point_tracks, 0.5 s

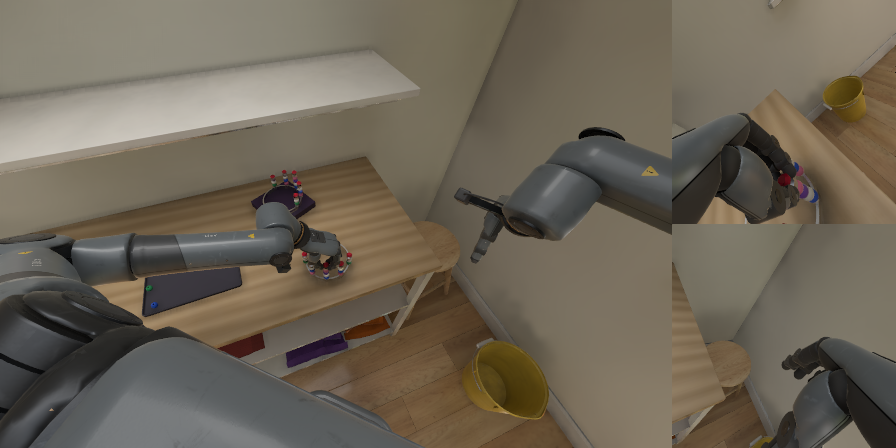R 306 26 526, 0 62 78, 61 -62 50, 96, tips 17 -13 122, 29 106 123, 6 107 125, -18 107 121. L -28 112 709, -1 62 79, -97 18 -15, 6, tips 17 -34 123, 24 -57 124, 6 -55 124, -13 -41 58. Camera 1500, 0 -63 -78
0: (518.4, 193.4, 0.433)
1: (475.9, 255.0, 0.497)
2: (494.3, 218.2, 0.555)
3: (0.017, -0.013, 0.122)
4: (0.029, 0.106, 0.123)
5: (0.006, 0.107, 0.125)
6: (-0.018, 0.107, 0.121)
10: (323.7, 238.9, 0.614)
11: (320.2, 264.9, 0.707)
12: (329.5, 263.0, 0.711)
13: (0.017, -0.034, 0.123)
14: (0.024, -0.057, 0.124)
15: (0.006, -0.055, 0.124)
16: (-0.013, -0.041, 0.058)

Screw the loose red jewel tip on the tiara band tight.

0: (518.6, 193.3, 0.433)
1: (476.1, 254.9, 0.498)
2: (494.5, 218.2, 0.555)
10: (323.1, 238.2, 0.617)
11: (321.8, 261.4, 0.715)
12: (327.3, 265.4, 0.707)
13: (0.017, -0.043, 0.120)
14: (0.024, -0.053, 0.123)
15: (0.006, -0.053, 0.123)
16: (-0.013, -0.042, 0.057)
